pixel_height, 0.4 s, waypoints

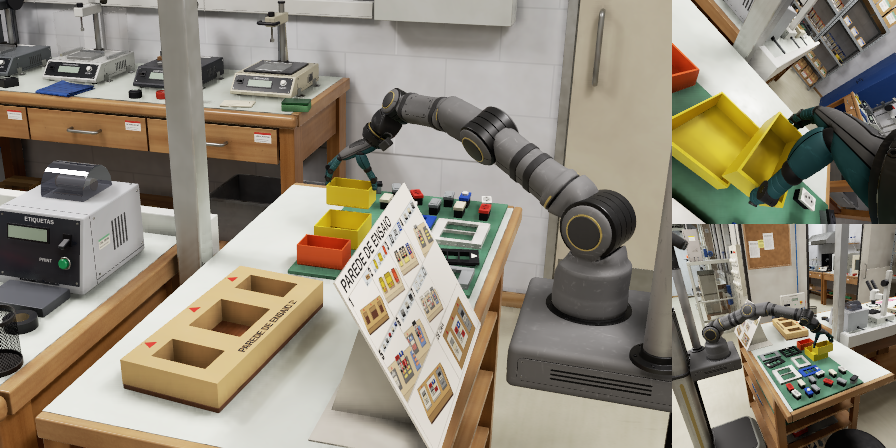R 31 678 1899, 0 100 0, -95 0 32, 81, tips 12 -15 100, 18 94 101, 3 94 103. Base. Camera 793, 0 38 93, 100 0 0

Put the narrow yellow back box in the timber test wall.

R350184115500500500500t499505501i500491503m500496501 B501610500
